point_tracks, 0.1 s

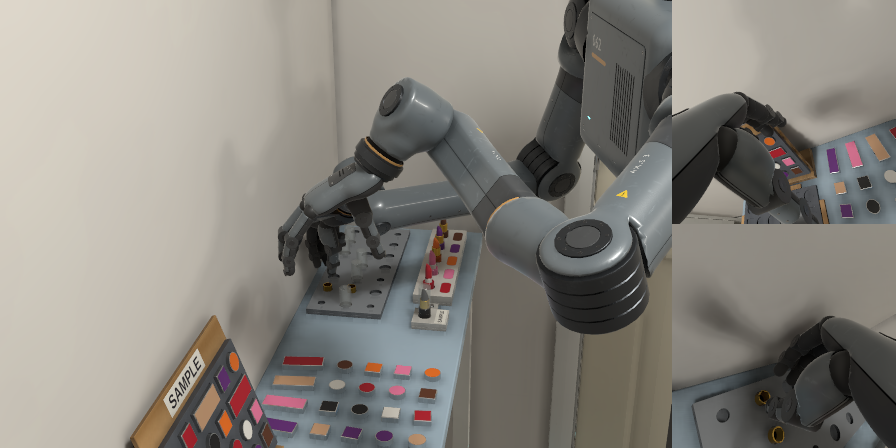R -18 72 1675, 4 91 41, -46 -35 82, 24, tips 16 27 123, 25 67 124, 6 67 124, -13 40 67. L -3 39 1222, 4 91 42, 100 -6 4, 96, tips 17 13 122, 29 -106 123, 6 -107 125, -18 -107 121. Base. Camera 821, -4 -91 -42
0: (321.9, 202.2, 1.625)
1: (330.5, 267.2, 1.657)
2: (319.8, 258.0, 1.693)
3: (0.016, 0.027, 0.123)
4: (0.025, 0.067, 0.124)
5: (0.006, 0.067, 0.124)
6: (-0.013, 0.040, 0.067)
10: (328.8, 168.0, 1.171)
11: (376.3, 249.2, 1.224)
12: (289.4, 254.8, 1.220)
13: (0.017, 0.013, 0.122)
14: (0.029, -0.106, 0.123)
15: (0.006, -0.107, 0.125)
16: (-0.018, -0.107, 0.121)
base: (0.000, 0.000, 0.000)

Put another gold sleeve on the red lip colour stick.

0: (323.0, 215.7, 1.636)
1: (331.1, 279.7, 1.669)
2: (321.4, 271.1, 1.702)
3: (0.017, 0.030, 0.122)
4: (0.025, 0.066, 0.124)
5: (0.006, 0.066, 0.124)
10: (328.7, 168.2, 1.171)
11: (376.2, 249.4, 1.224)
12: (289.3, 254.9, 1.219)
